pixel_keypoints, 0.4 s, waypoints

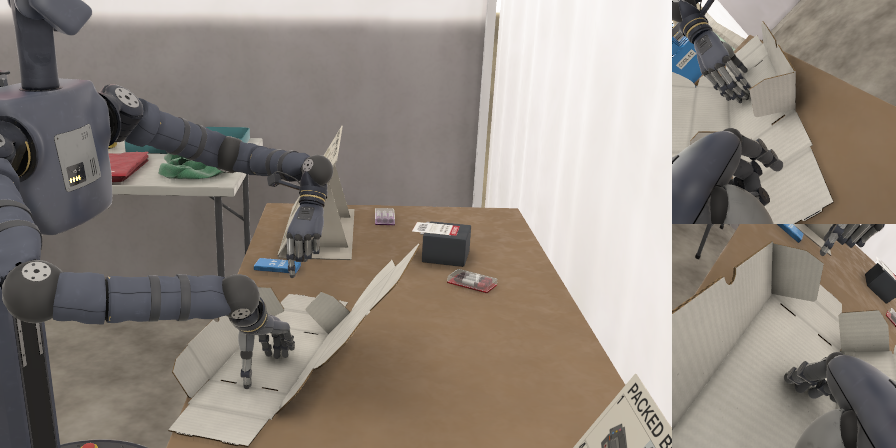R -143 266 1425, 1 94 35, 31 -33 89, 96, tips 15 -8 123, 21 106 124, 4 106 126, -13 107 122, -28 104 102. L -85 92 1744, -1 94 33, 25 -32 92, 55, tips 15 1 125, 15 -95 126, 6 -44 74, -10 -40 66, -21 -39 60. Base. Camera 1516, 1 -94 -33

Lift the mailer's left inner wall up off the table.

R420634504410744502433700503t498502500i500500500m501501501r500500500l500500500 L468513509468587489461594502t501483482i501517481m500500499r500500500l500500500 B500500500
